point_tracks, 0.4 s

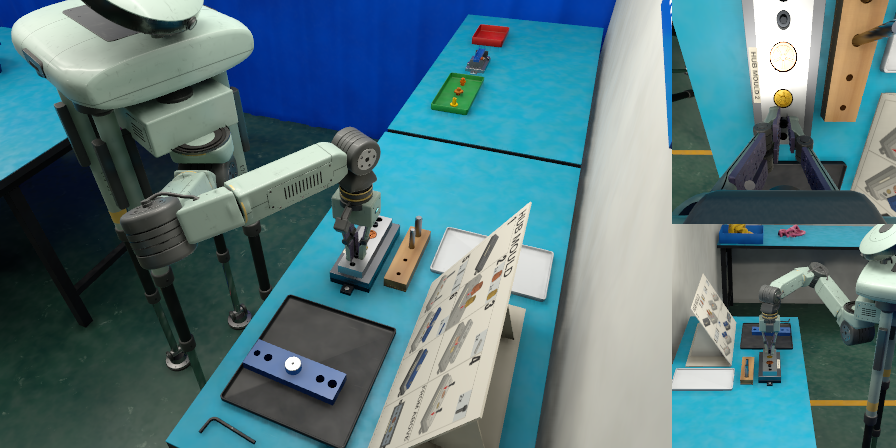R 45 55 1082, 4 76 65, 91 24 -34, 9. Base. Camera 1620, -4 -76 -65
0: (355.4, 204.5, 1.003)
1: (350.0, 247.1, 1.087)
2: (362.7, 250.7, 1.077)
base: (0.000, 0.000, 0.000)

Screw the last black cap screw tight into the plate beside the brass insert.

0: (355.4, 204.9, 1.004)
1: (347.3, 246.8, 1.089)
2: (365.4, 251.7, 1.076)
